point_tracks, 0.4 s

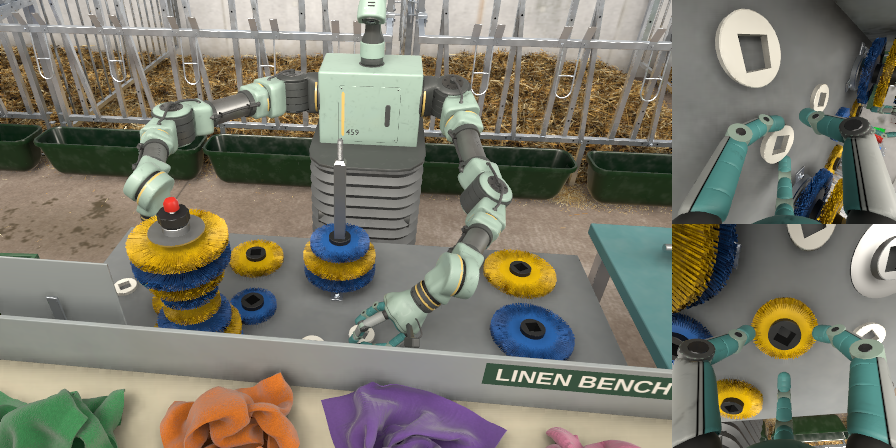R -362 122 1124, 0 82 57, -72 -39 57, 74, tips 0 -45 147, 39 22 147, -39 23 147. L 56 239 1046, -72 60 36, -60 -27 -75, 49, tips 0 28 146, 7 -4 147, -54 -30 149. Base. Camera 807, 0 -82 -57
0: (160.1, 234.1, 1.056)
1: (182.4, 288.3, 1.097)
2: (159.6, 268.9, 1.151)
3: (0.000, -0.045, 0.147)
4: (0.039, 0.022, 0.147)
5: (-0.039, 0.023, 0.147)
10: (407.3, 308.0, 1.003)
11: (352.6, 337.7, 1.020)
12: (371.6, 341.2, 1.072)
13: (0.000, 0.028, 0.146)
14: (0.007, -0.004, 0.147)
15: (-0.054, -0.030, 0.149)
base: (0.000, 0.000, 0.000)

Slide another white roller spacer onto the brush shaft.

0: (160.1, 234.4, 1.055)
1: (182.4, 288.5, 1.097)
2: (159.6, 269.0, 1.150)
4: (0.039, 0.022, 0.146)
10: (407.9, 298.6, 0.993)
11: (352.7, 329.3, 1.009)
12: (372.2, 333.6, 1.061)
14: (0.008, -0.008, 0.148)
15: (-0.051, -0.030, 0.149)
base: (0.000, 0.000, -0.001)
